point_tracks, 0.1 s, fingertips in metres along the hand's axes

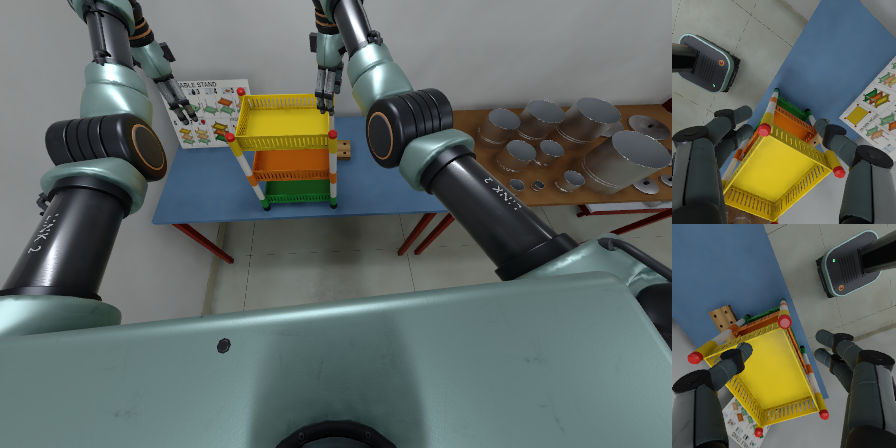R -10 -324 578, 0 46 89, -30 85 -44, 70, tips 0 -44 145, 12 43 147, -12 42 147. L -395 -300 579, -1 46 89, -55 -74 38, 69, tips 0 43 146, 12 -42 146, -12 -43 147. Base. Camera 901, 0 -45 -89
0: (330.1, 42.6, 0.471)
1: (336.2, 87.3, 0.597)
2: (325.7, 108.1, 0.558)
3 thumb: (0.000, -0.044, 0.145)
4 index: (0.012, 0.043, 0.147)
5 middle: (-0.012, 0.042, 0.147)
10: (148.5, 54.3, 0.472)
11: (177.3, 97.6, 0.595)
12: (187.4, 116.4, 0.562)
13 thumb: (0.000, 0.043, 0.146)
14 index: (0.012, -0.042, 0.146)
15 middle: (-0.012, -0.043, 0.147)
base: (0.000, 0.000, 0.000)

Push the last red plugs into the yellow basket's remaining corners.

0: (330.0, 38.9, 0.466)
1: (336.3, 84.8, 0.592)
2: (325.5, 105.7, 0.553)
5 middle: (-0.012, 0.043, 0.147)
10: (133.3, 46.2, 0.457)
11: (165.9, 92.3, 0.580)
12: (175.7, 111.5, 0.547)
13 thumb: (0.000, 0.044, 0.145)
14 index: (0.012, -0.043, 0.146)
